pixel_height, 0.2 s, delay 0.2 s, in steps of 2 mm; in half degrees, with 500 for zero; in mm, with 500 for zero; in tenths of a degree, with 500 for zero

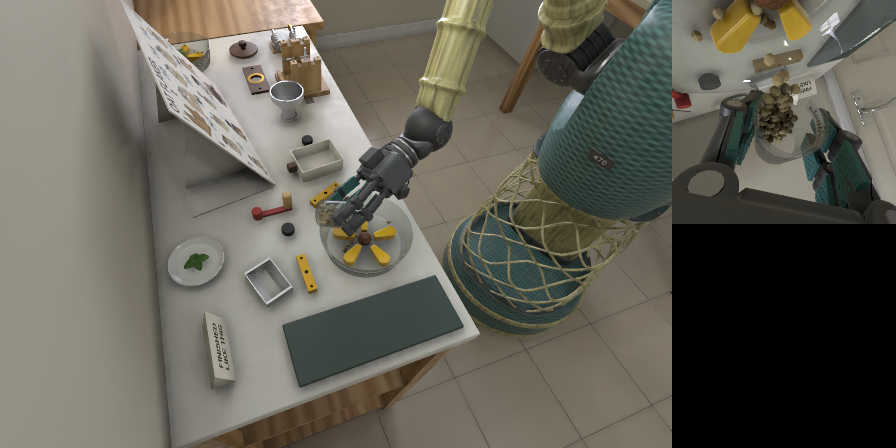R 24 537 388, -70 38 -60, 34 -57 -75, 52. Base. Camera 1483, 2 82 57, 100 -3 0

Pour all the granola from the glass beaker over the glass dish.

R341214477511494510494 B500500500
